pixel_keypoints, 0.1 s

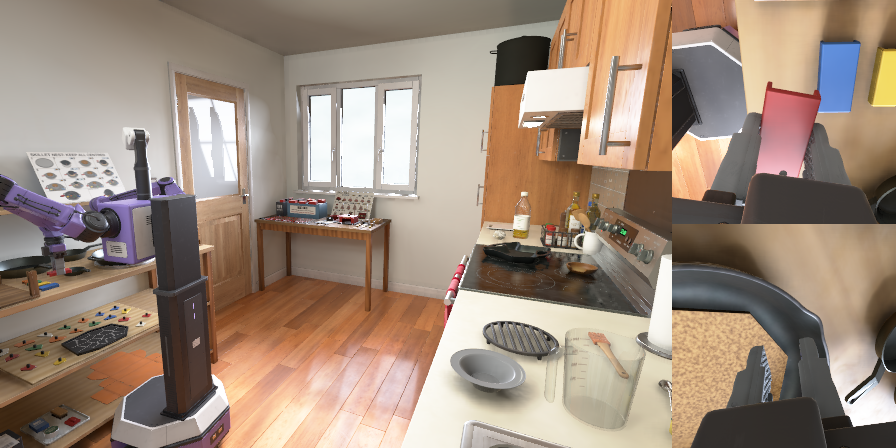R -1254 78 1965, -19 86 47, -63 -47 61, 25. L -1194 203 1561, 0 98 18, -80 -11 58, 35. Base. Camera 574, 0 -98 -19

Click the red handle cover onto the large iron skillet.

R263493493267524496263518492 L221520509225559508226561510 B500500500
